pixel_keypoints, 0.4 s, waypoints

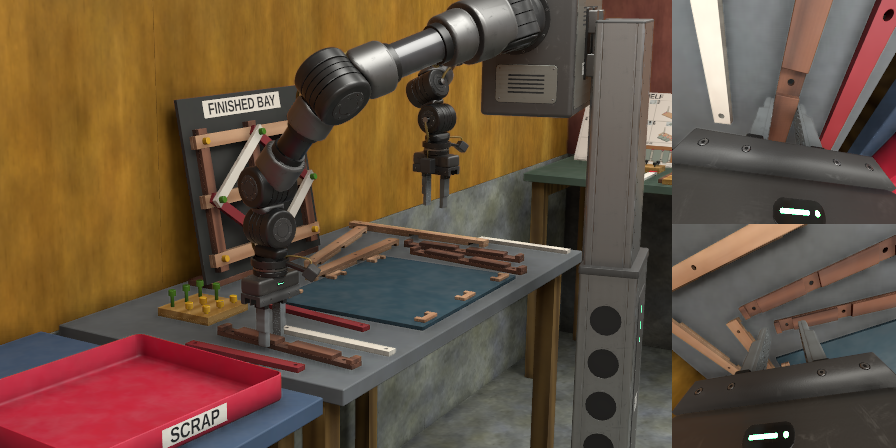R 248 -56 2651, 0 98 21, 74 14 -65, 40. L -119 208 1950, 0 98 21, -61 17 -77, 29. Base. Camera 1432, 0 -98 -21

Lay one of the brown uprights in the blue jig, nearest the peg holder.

R598394500586464497609467503 L443538512440634517447630506 B500500500
